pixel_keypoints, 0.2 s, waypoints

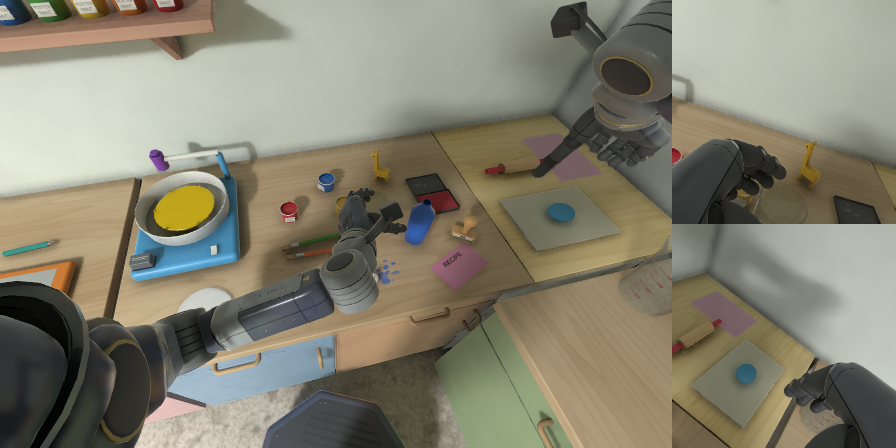R 356 -98 450, -3 47 88, 92 -32 20, 96, tips 15 -12 123, 21 106 124, 4 106 125, -13 107 122, -28 104 102. L 98 -26 609, 67 -8 74, 58 68 -45, 88, tips 15 5 124, 21 -98 125, 4 -98 125, -12 -99 122, -28 -98 106. Camera 670, 0 -60 -80

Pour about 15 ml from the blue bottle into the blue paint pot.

R808300500 L529504497580516511538468507t500500500i500499500m500500500r500500500l500499500
